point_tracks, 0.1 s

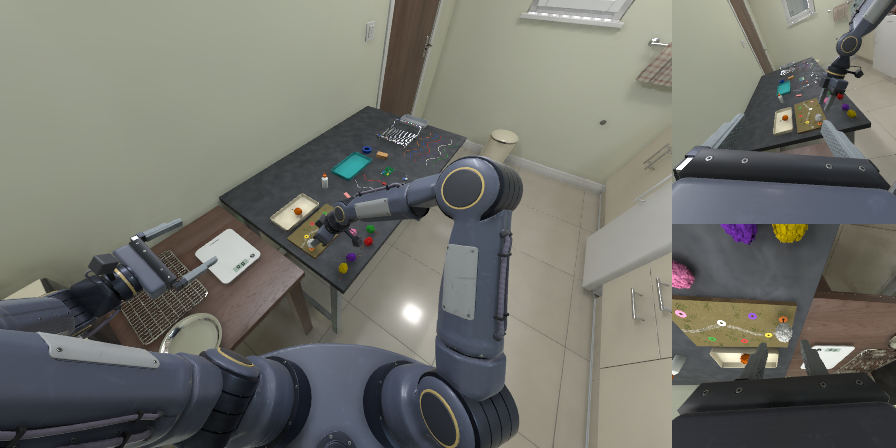R -62 47 780, -44 37 82, -47 68 -56, 47. L -326 43 513, 53 -48 70, 70 72 -3, 110. Camera 741, 0 -64 -77
0: (332.3, 223.8, 0.682)
1: (322.1, 229.7, 0.799)
2: (312.2, 243.5, 0.761)
10: (131.8, 275.6, 0.429)
11: (212.1, 262.3, 0.511)
12: (173.7, 221.6, 0.515)

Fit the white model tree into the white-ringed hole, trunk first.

0: (329.6, 226.4, 0.700)
1: (320.0, 231.9, 0.817)
2: (310.3, 245.4, 0.779)
10: (131.9, 275.6, 0.429)
11: (212.1, 262.3, 0.511)
12: (173.7, 221.6, 0.515)
